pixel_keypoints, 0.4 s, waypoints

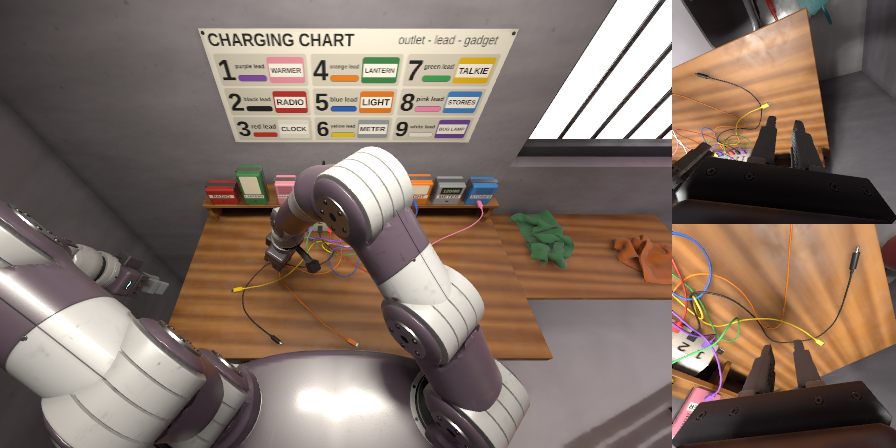R -145 100 744, -24 48 84, -49 69 -53, 29. L -418 141 643, 19 39 90, -87 -35 34, 24. Base. Head 0 52. Camera 1621, 0 -61 -79

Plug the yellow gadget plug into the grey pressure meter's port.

R411551598412569575407592572 L272571500 B500500500
